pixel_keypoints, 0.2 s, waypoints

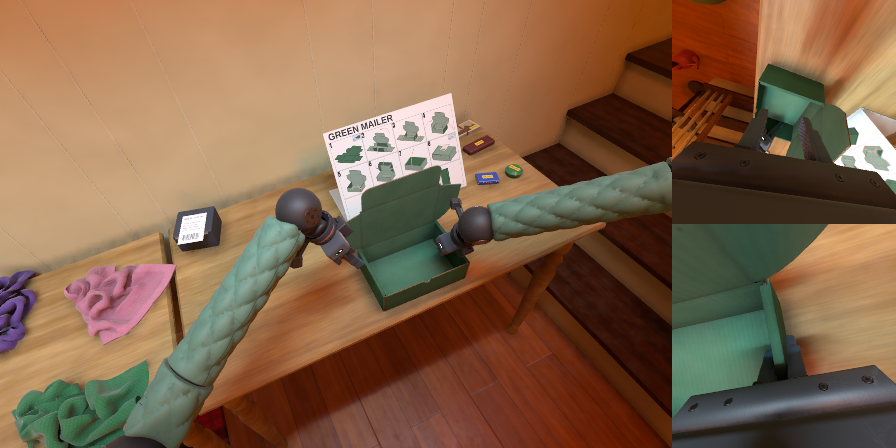R 308 67 1038, -8 31 95, 92 -34 19, 9. L 38 72 846, 52 46 72, -42 -59 69, 44. Base. Camera 1659, -11 -66 -75

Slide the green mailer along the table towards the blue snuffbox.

R627516508607533508613529507 L477499522505527511523542496 B500500500
